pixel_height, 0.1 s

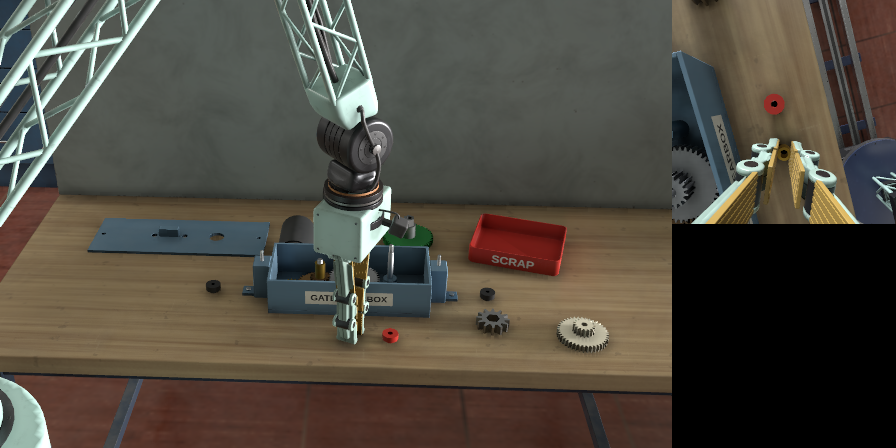R 29 858 1157, 0 100 0, -43 0 -91, 16. Base. Camera 884, 0 50 87, 100 -1 0

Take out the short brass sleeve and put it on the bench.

R350324026500500500498 B500500500
